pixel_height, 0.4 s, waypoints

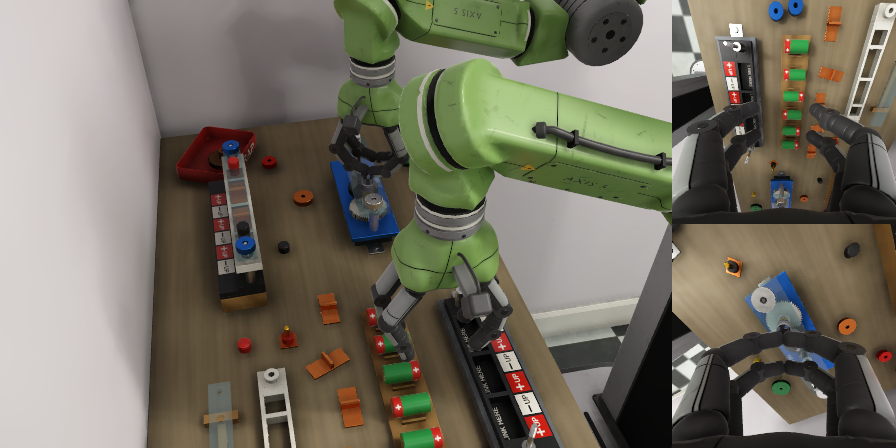R 35 586 792, 0 100 0, -94 0 35, 0, tips 18 -8 131, 18 6 131, -18 6 132, -18 -7 131. L 86 533 441, 0 100 0, -99 0 -17, 55, tips 18 36 146, 18 -36 146, -18 -36 147, -18 36 146. Base. Camera 683, -2 66 75, 100 3 0

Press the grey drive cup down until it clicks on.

R371174085t500503497i500494497m500493496r500505497 L436329150500500500501t500500500m500500500 B500500500
